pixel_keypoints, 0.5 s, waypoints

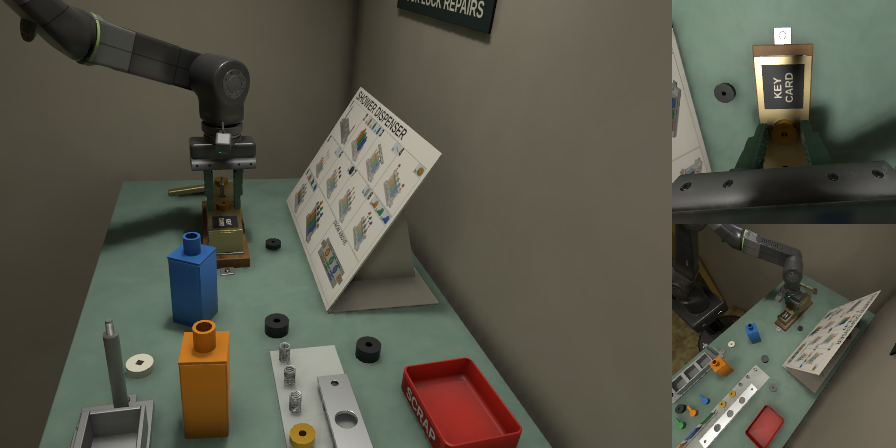R -207 -40 963, -8 89 45, -95 7 -30, 37. Camera 498, 8 -89 -45

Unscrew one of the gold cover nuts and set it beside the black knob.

R386374501393467490382465510
